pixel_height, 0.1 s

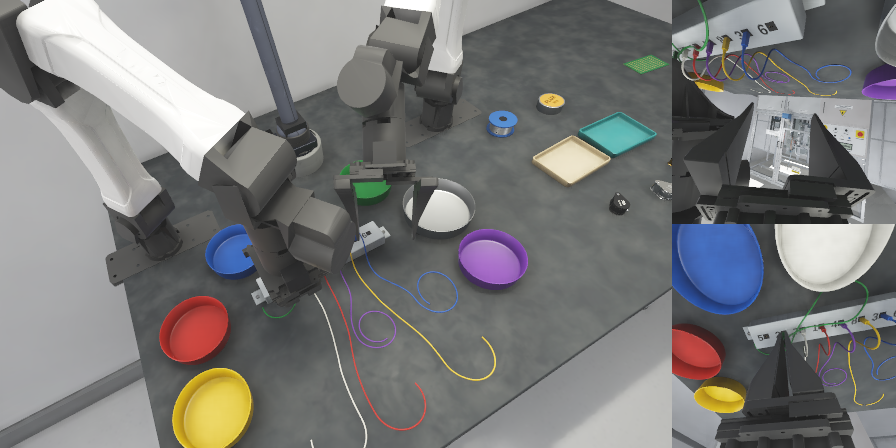R -127 494 316, -1 100 4, 88 -2 48, 4. L 29 451 337, -4 62 -78, 100 -1 -5, 75. Camera 539, -7 78 62, 100 9 0

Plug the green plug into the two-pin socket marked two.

R282265045500500500511 L384231088500500500500
